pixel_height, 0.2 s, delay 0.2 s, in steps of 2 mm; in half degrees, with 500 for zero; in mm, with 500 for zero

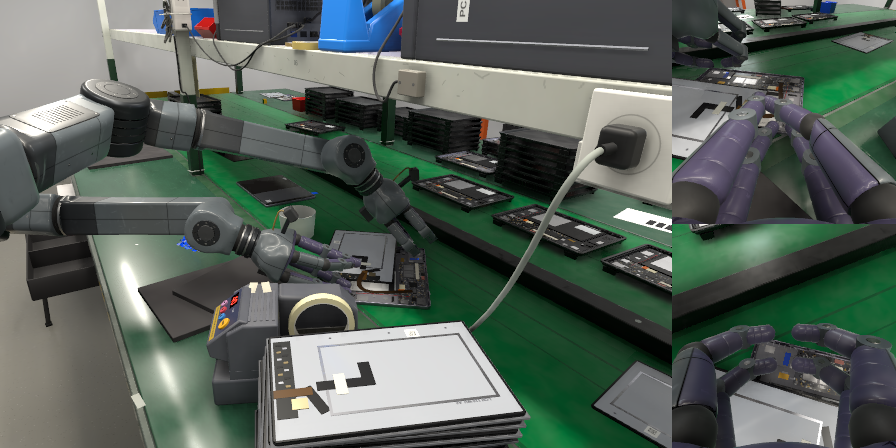R 194 444 946, 65 75 9, 14 0 -99, 17, tips 22 -18 156, 22 18 156, -22 18 156, -22 -18 156. L 17 446 790, 92 40 2, 2 0 -100, 0, tips 22 -20 173, 22 -34 189, -22 -16 187, -22 11 187. Camera 1239, 0 39 92, 100 -1 0

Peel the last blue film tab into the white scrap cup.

R423245393500501500500t500500501i500500500m500500500r500500500 L342277395500500501500t500477480i500511499m500505499r500498499
